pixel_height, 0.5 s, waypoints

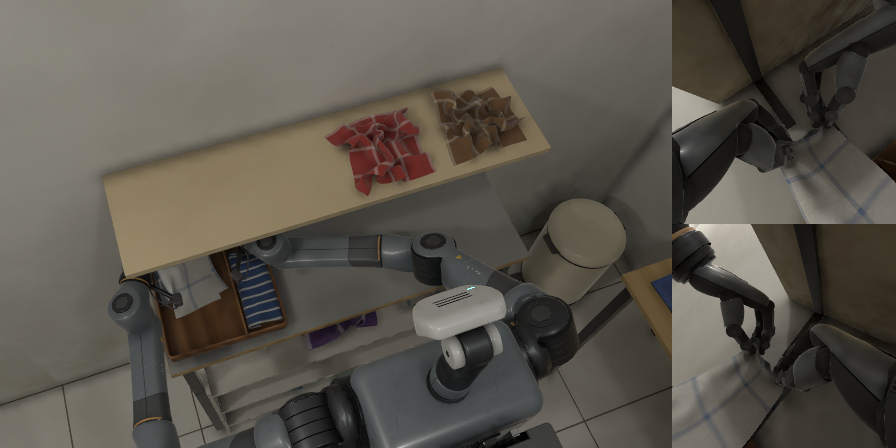R -298 1332 730, -62 70 34, -62 -71 34, 0, tips 15 39 125, 24 51 125, 6 52 126, -13 48 121. L -369 1335 706, -1 69 72, 3 72 -69, 0, tips 17 -41 122, 24 -56 124, 6 -56 124, -13 -51 121. Base. Camera 1501, 2 88 48, 100 -3 0

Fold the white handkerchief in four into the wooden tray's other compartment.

R186215175500500500501t504524491i499486494m500491495r500501500 L152223174t501494498i500504498m500502499r500500500 B500500500
